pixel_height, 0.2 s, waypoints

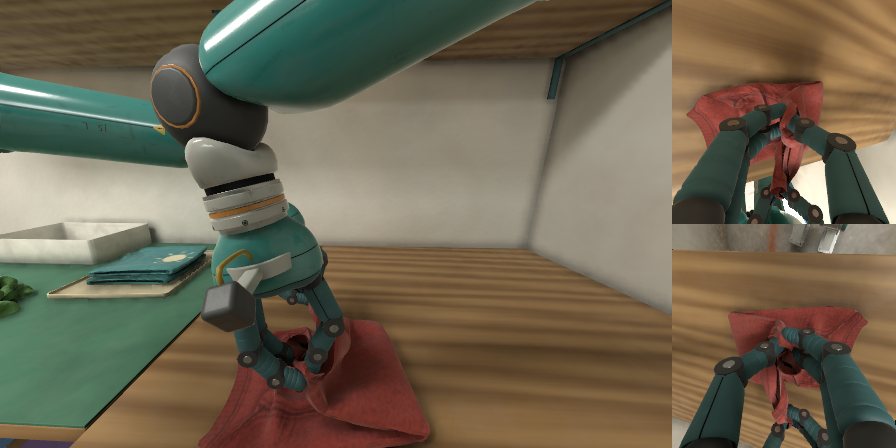R -32 186 179, 23 97 1, -97 23 -7, 0, tips 0 -7 145, 12 5 146, -12 6 146. L -43 185 309, 42 91 2, 91 -42 6, 0, tips 0 8 145, 12 -4 147, -12 -3 145. Base. Head 18 14. Camera 285, 0 25 97, 100 0 0

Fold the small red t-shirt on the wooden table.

R287376084501500499500t500525484i500479489m500480490 L297299085500500497500t500474484i500523488m500519489 B500500500
